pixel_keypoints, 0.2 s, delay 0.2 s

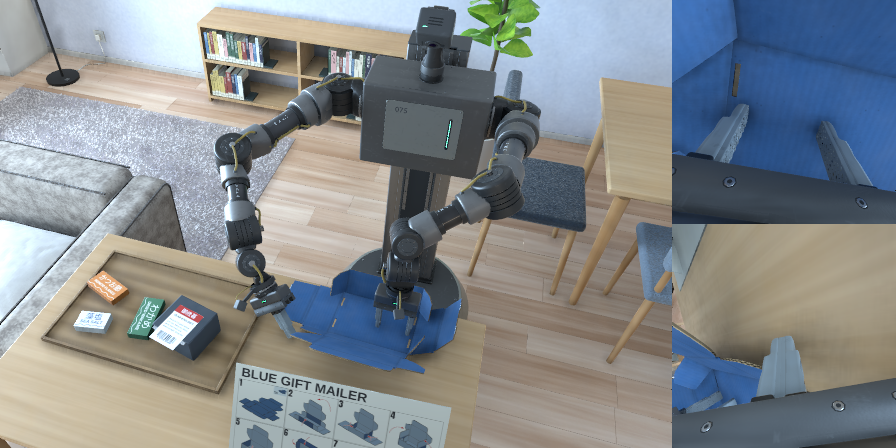R -117 279 1449, 48 87 11, -71 32 62, 0. L 151 268 1480, -5 79 61, -95 -23 22, 70. Base. Camera 1227, 1 -73 -69

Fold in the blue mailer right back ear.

R449582504473641504468643504 L561606505538647506573661505
